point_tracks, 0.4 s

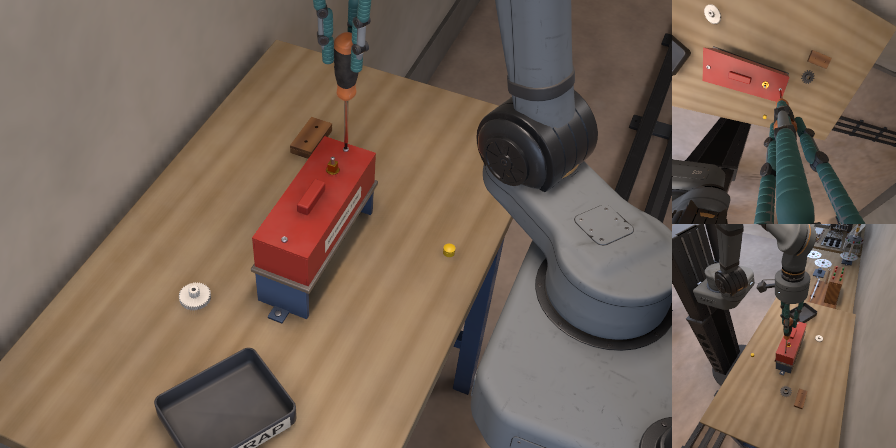R 13 -228 1212, -1 67 74, -59 -60 54, 31. Base. Camera 1059, 0 -67 -74
0: (346.3, -27.9, 1.123)
1: (356.5, 61.0, 1.198)
2: (333.6, 41.6, 1.226)
base: (0.000, 0.000, 0.000)

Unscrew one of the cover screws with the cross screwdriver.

0: (347.6, -28.4, 1.121)
1: (360.5, 54.0, 1.205)
2: (332.1, 47.8, 1.214)
